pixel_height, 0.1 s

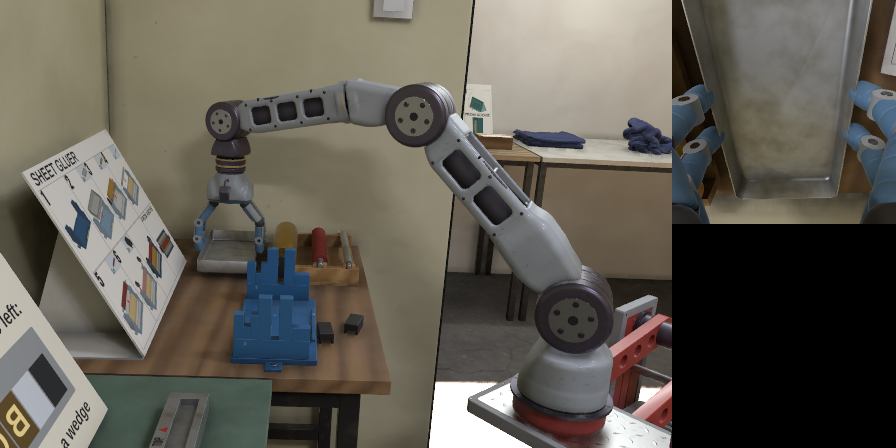R -194 415 1317, 1 100 0, -100 1 -3, 100, tips 18 -60 147, 18 57 147, -18 57 147, -18 -59 147. Base. Camera 454, 1 27 96, 100 -5 0

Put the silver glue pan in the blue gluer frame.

R230219089500500500485t500516502i500475500m500474500r500527501 B500500500
